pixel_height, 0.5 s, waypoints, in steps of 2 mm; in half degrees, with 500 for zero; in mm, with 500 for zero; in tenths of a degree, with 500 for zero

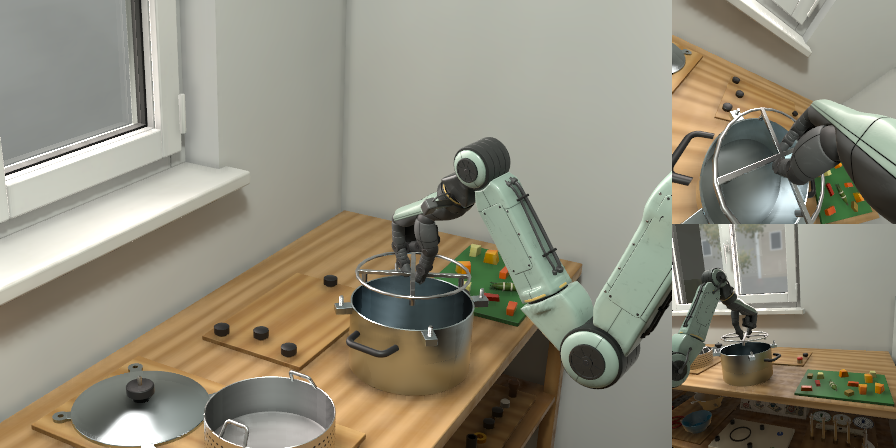R 153 692 1513, 0 100 0, -59 0 81, 3, tips 20 41 148, 22 72 149, 8 54 76, -14 52 67. Base. Camera 1662, 1 37 93, 100 -2 0

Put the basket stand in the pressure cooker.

R411319436500500500497t502517495i502484494m500500500r500500500 B500500500
